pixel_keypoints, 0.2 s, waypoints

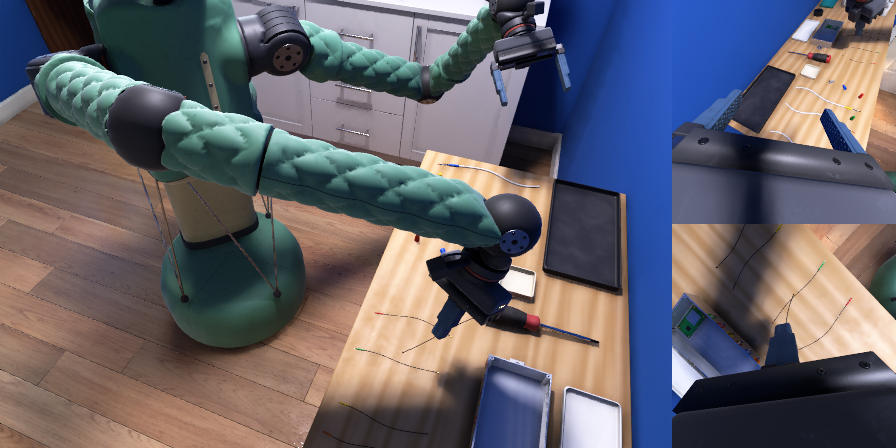R 168 168 758, -32 80 51, -57 -59 57, 0. L 402 -267 962, 15 97 -21, -96 19 20, 110. Camera 758, -1 -68 -73

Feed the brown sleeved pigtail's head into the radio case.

R634569502608663498598651496 L682224500663314500730290500
